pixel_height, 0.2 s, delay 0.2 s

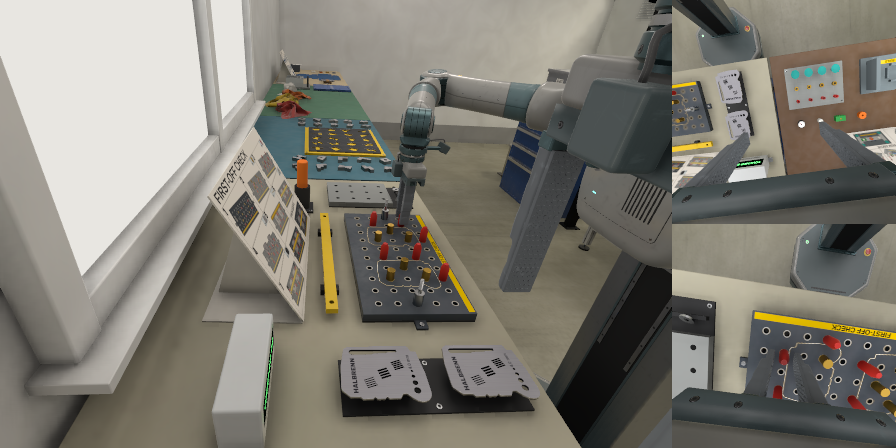R 211 452 868, 1 100 0, 7 0 -100, 34. L 165 171 162, 0 100 0, 7 0 -100, 128. Base. Camera 485, 3 49 87, 100 -6 0

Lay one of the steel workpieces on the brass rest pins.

R409203094500500500539 L572342313 B500500500
